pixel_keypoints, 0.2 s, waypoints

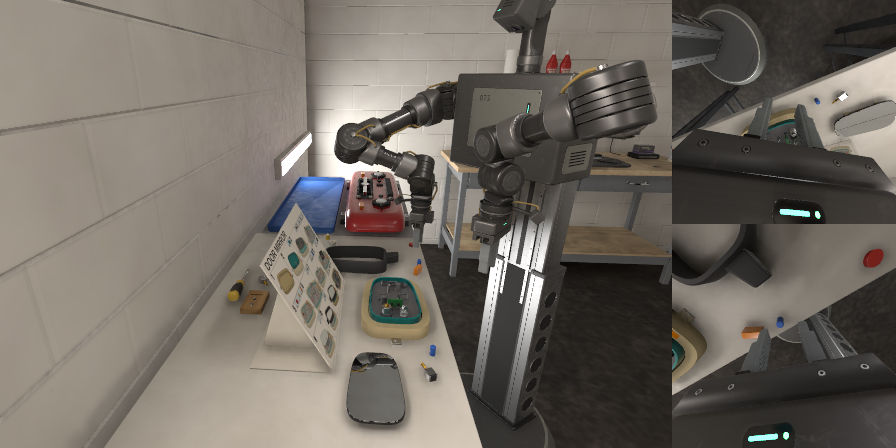R 283 60 1367, 0 93 35, 41 -32 85, 40. L 354 95 922, 0 94 35, -66 26 -71, 32. Base. Camera 625, 0 -94 -35

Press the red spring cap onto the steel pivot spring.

R582476523574527526583520519 L656487500 B500500500
